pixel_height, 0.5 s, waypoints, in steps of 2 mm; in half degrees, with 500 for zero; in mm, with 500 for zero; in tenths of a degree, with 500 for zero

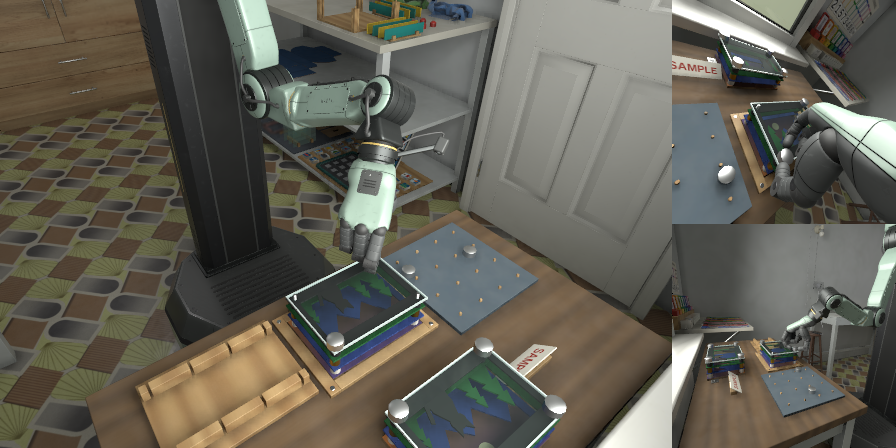R 66 514 570, 0 100 0, -30 0 -95, 14, tips 20 33 128, 26 79 131, 8 54 84, -13 51 75. Base. Camera 1304, 0 61 79, 100 -1 0

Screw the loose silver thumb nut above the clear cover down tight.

R371257395500500500486t490510500i509488498m500500499r500500499 B500500500
